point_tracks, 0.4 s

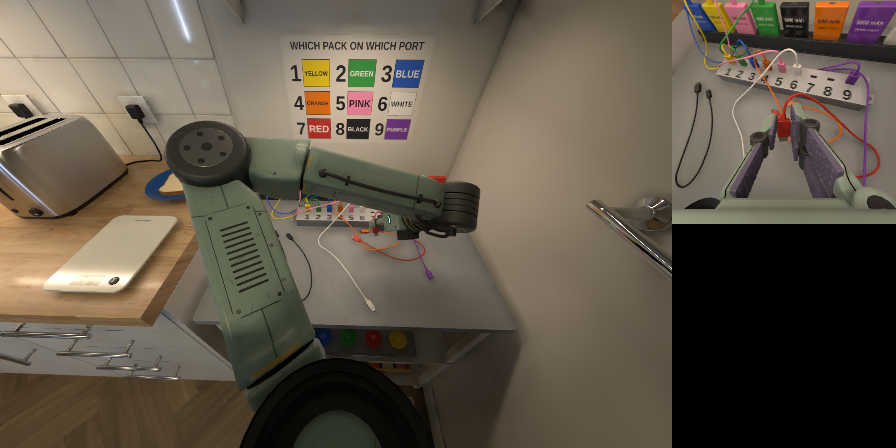R 112 -2 594, -32 9 94, 94 -8 33, 16. Base. Head 1 45. Camera 529, 0 -71 -70
0: (405.3, 216.7, 0.480)
1: (371.3, 222.7, 0.588)
2: (383.3, 221.6, 0.600)
base: (0.000, 0.000, 0.000)
head: (0.010, 0.778)

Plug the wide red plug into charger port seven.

0: (387.7, 217.3, 0.550)
1: (370.9, 201.9, 0.658)
2: (377.6, 201.8, 0.660)
head: (0.008, 0.778)
